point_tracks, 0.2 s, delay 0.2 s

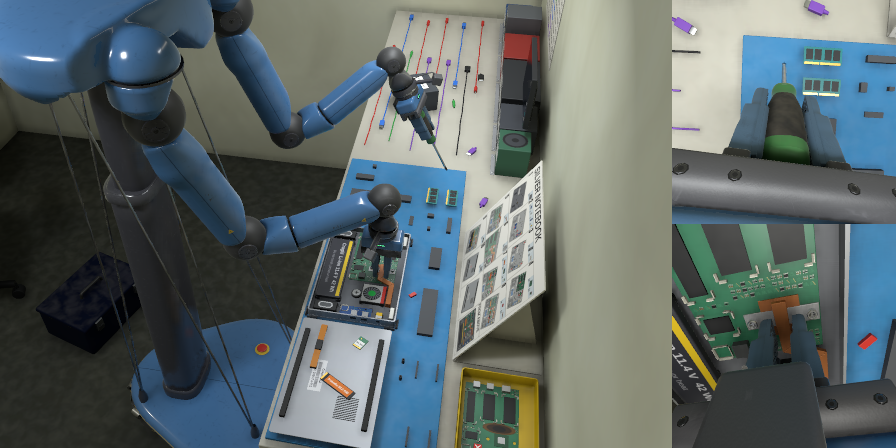R 111 113 1695, 1 74 67, 98 13 -16, 16. L 245 -251 1878, 47 72 51, -31 68 -67, 30. Base. Camera 1259, -1 -74 -67
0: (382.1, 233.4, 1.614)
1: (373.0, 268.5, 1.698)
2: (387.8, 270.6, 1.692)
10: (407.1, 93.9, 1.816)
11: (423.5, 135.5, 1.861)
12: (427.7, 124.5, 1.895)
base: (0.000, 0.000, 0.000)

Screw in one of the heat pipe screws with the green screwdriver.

0: (382.3, 232.0, 1.611)
1: (371.2, 266.9, 1.695)
2: (390.1, 269.5, 1.688)
10: (407.2, 92.0, 1.812)
11: (424.2, 132.7, 1.860)
12: (427.5, 123.9, 1.887)
